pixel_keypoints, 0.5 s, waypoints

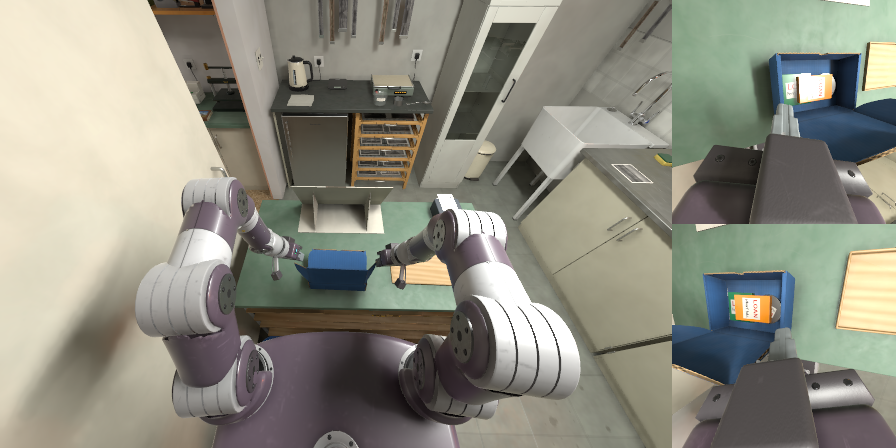R 158 141 846, -33 32 89, 94 2 34, 0. L -133 122 862, 37 34 87, 91 6 -41, 0. Base. Head 0 52. Camera 1791, 0 -62 -79

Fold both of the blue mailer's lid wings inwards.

R546554497529555507533556504 L459545493478549502470549503 B500500500
